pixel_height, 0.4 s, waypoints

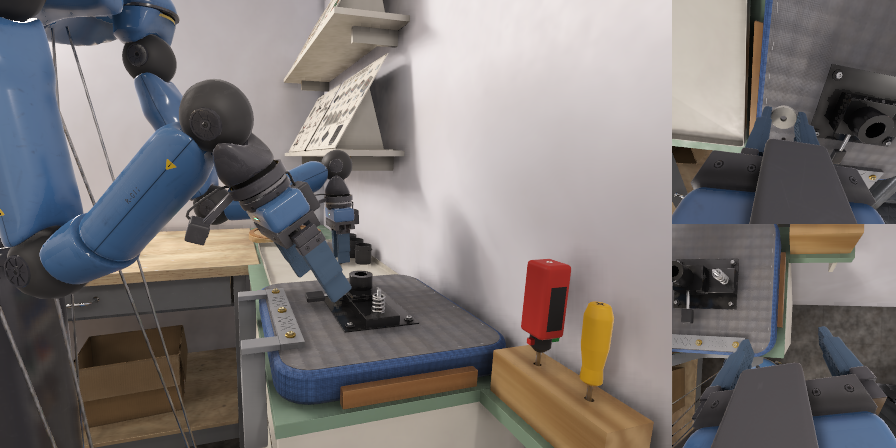R -22 149 467, 47 85 24, 46 0 -89, 94. L 16 241 918, 6 100 -1, 26 -2 -97, 35. Base. Camera 368, 0 17 98, 100 -1 0

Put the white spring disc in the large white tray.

L330261071501500507465 B500500500
